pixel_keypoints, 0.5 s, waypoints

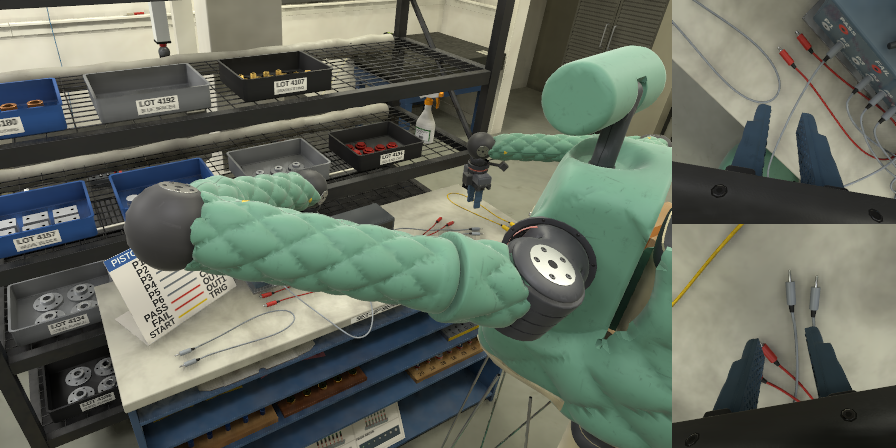R 473 -77 1683, 4 83 56, 24 53 -81, 36. L -117 74 1247, -26 74 62, 45 -48 76, 23. Camera 957, 3 -84 -55

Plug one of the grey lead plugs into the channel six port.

R640444515634482514638495514 L464489500
